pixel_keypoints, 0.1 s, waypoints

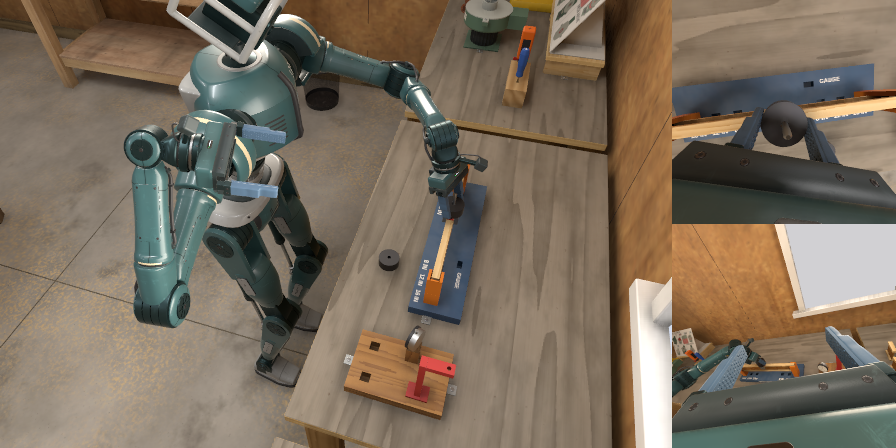R -103 -102 860, 99 13 10, -5 82 -57, 110. L 299 -46 1312, 25 76 60, -62 60 -50, 55. Base. Camera 1128, -4 -66 -75

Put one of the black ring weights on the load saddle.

R366393500 L609414500606488496623456503 B500500500
